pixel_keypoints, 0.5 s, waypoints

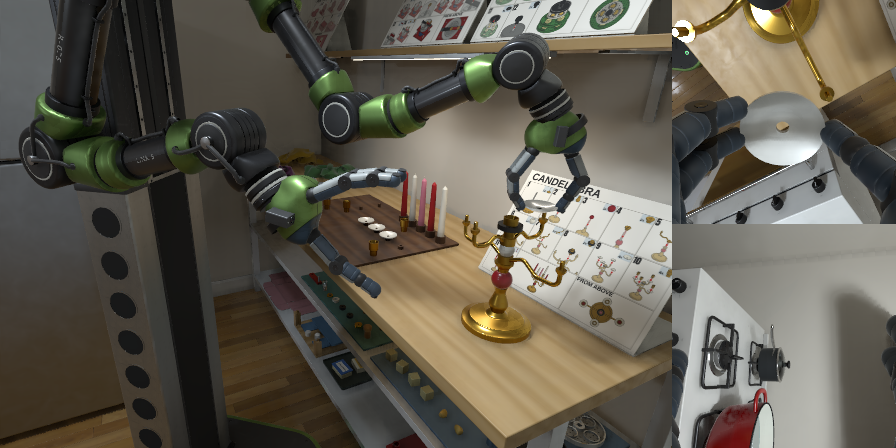R 52 13 508, 90 28 -34, 13 -91 -40, 126, tips 0 -75 146, 12 74 147, -12 74 147. L 352 -38 728, -3 93 36, 97 11 -20, 48, tips 0 33 145, 12 -32 146, -12 -33 147. Base. Camera 535, 0 -93 -36

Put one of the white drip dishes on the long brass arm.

R456475500533592500553429500t500500500i500500500m500500500 L738437483738544482704537485t500494499i500504500m500507499
